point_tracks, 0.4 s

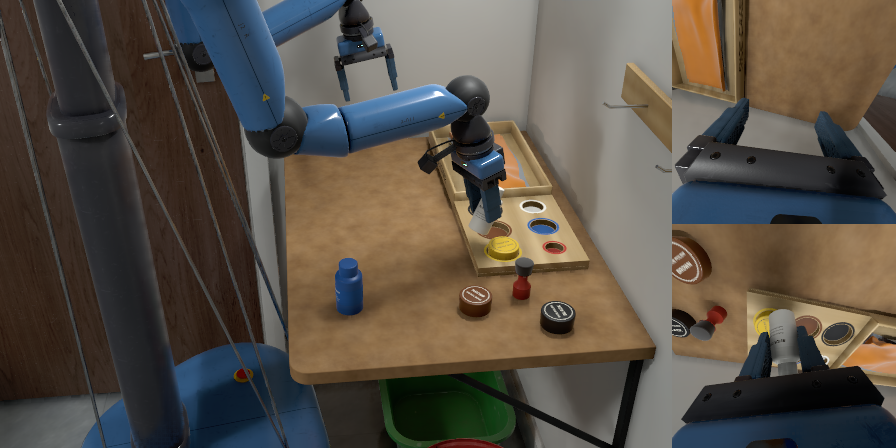R 267 -28 1430, 24 79 56, -43 -43 79, 37. L 73 -291 1717, 21 82 54, -97 22 6, 93. Base. Camera 862, -4 -84 -54
0: (474.5, 150.8, 1.363)
1: (493.6, 214.2, 1.407)
2: (475.1, 200.9, 1.453)
10: (358.1, 34.9, 1.653)
11: (343.5, 93.6, 1.720)
12: (395.0, 81.6, 1.714)
base: (0.000, 0.000, 0.000)

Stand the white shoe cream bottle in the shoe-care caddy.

0: (488.9, 138.0, 1.418)
1: (516.1, 185.1, 1.482)
2: (510.1, 180.6, 1.498)
